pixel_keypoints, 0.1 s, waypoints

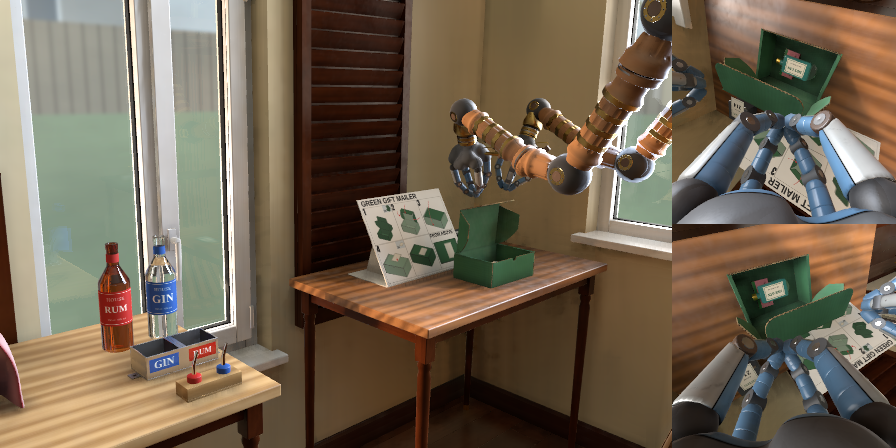R 593 -135 2189, -39 92 0, -89 -37 28, 8, tips 0 -13 178, 10 0 178, -1 14 179, -10 0 178. L 451 -109 2066, 23 82 53, 23 49 -84, 5, tips 0 13 178, 12 2 178, 1 -11 179, -10 0 179. Base. Camera 623, 1 -98 -21

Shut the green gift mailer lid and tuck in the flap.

R679395511678448507656437510t500471501i527500501m500527501r470501501 L623403505632458493626444514t500526500i528501501m500471500r471499500 B500500500
